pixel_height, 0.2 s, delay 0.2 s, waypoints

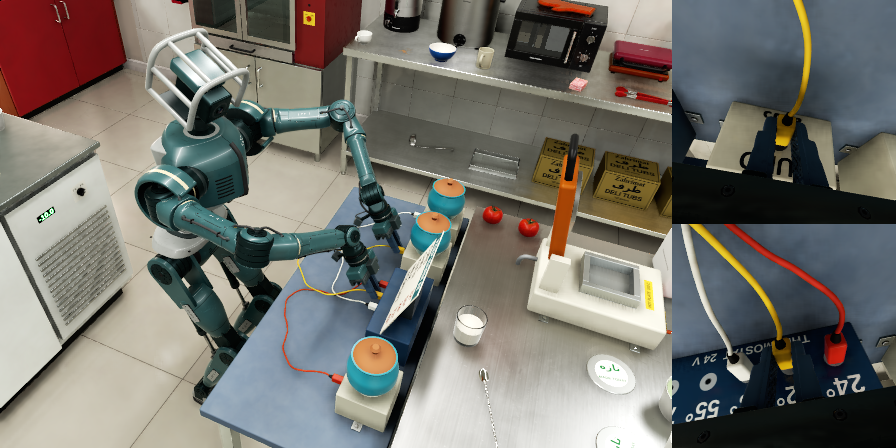R 163 1130 1038, 45 87 -20, 39 0 92, 16. L 248 1130 1238, 46 87 -19, 39 -1 92, 16. Base. Camera 1183, 3 64 77, 100 -4 0

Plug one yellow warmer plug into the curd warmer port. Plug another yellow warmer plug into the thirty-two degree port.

R380293054500501499484 L402248054499500500484 B500500500
